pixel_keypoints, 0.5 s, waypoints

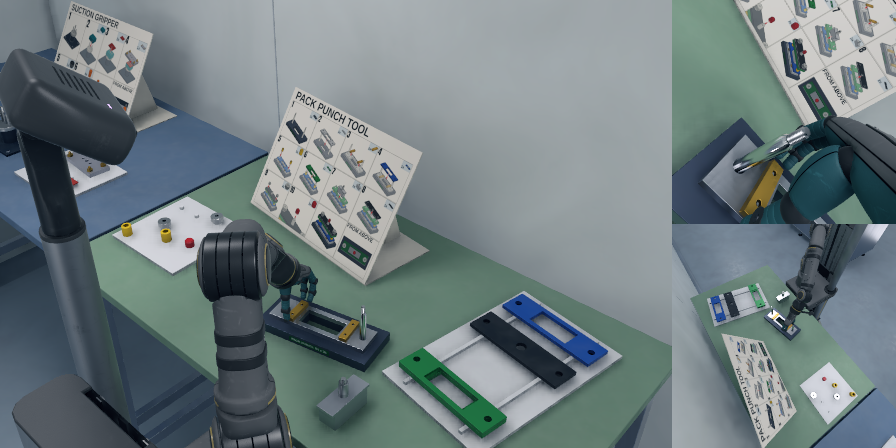R -71 154 1495, 7 83 55, 51 -50 70, 56, tips 14 -3 105, 20 66 105, 5 66 106. Base. Camera 1013, -1 -83 -56

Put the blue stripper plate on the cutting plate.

R504519480494616476523578482t499497500i500514500m500515499 B500500500
